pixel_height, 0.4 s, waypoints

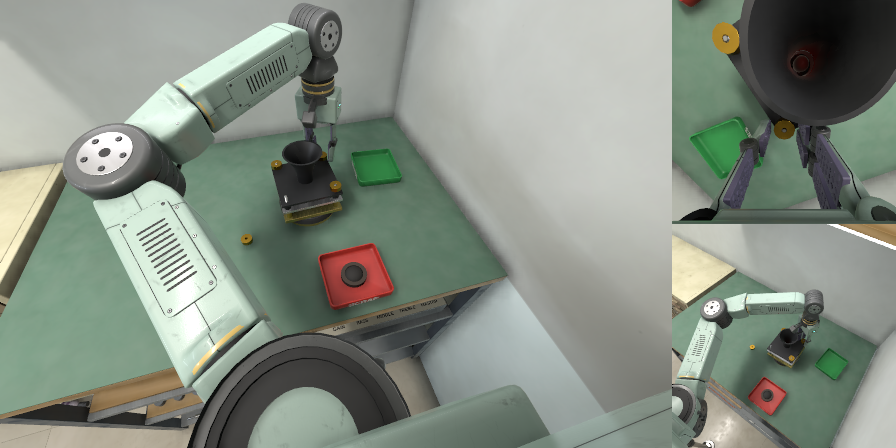R -34 404 535, 0 100 0, -98 0 22, 33. Base. Head -15 52. Camera 521, 0 79 62, 100 0 0

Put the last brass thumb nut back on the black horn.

R321143139500499500500 B500500500
